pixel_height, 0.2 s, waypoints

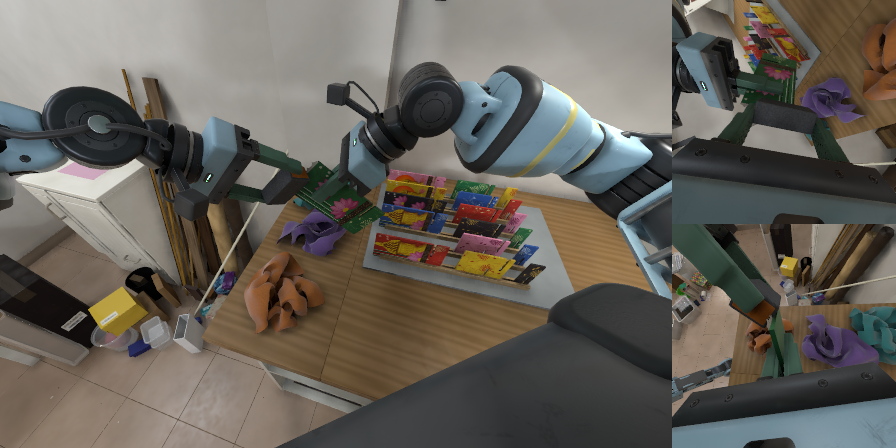R -26 276 330, -67 75 4, 7 0 100, 3. L -90 245 317, 70 60 39, -66 75 4, 74. Base. Camera 506, 0 73 68, 100 0 0

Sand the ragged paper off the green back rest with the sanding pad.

R320191232500500501497 L289173279500500501490 B500500500
